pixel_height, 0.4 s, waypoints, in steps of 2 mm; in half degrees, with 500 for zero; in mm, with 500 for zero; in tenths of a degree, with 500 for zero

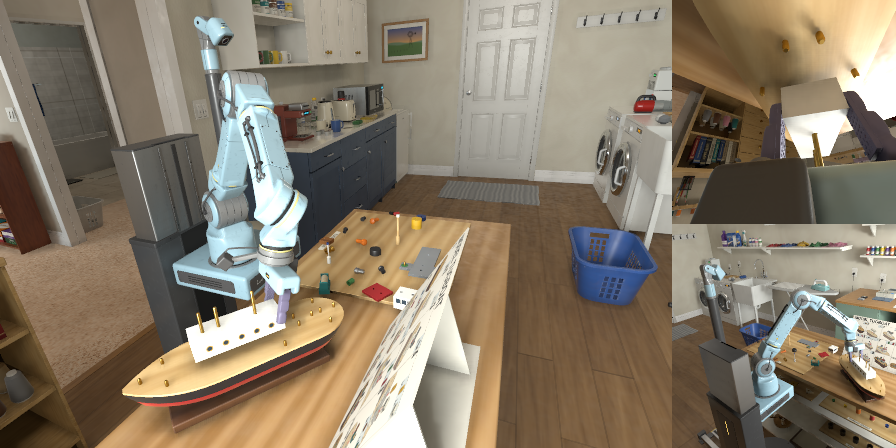R -157 416 619, -21 97 -12, 51 0 -86, 53. Base. Camera 1390, -2 39 92, 100 6 0

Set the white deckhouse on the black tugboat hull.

R270308478500500500490 B500500500
